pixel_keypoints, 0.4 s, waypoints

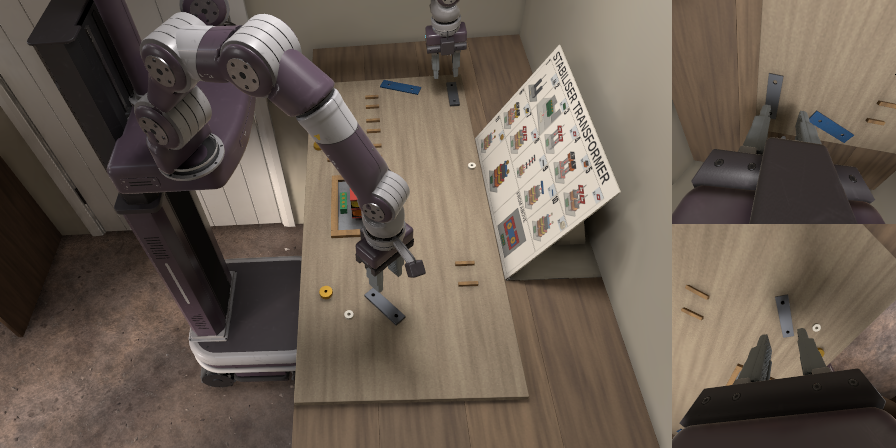R 92 96 1037, 8 62 78, -75 56 -36, 38. L 281 -392 1438, 14 62 77, -99 7 12, 38. Base. Camera 1007, -9 -62 -78

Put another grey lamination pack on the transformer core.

R547518500559562500537590500 L617221514606283513628279513 B500500500
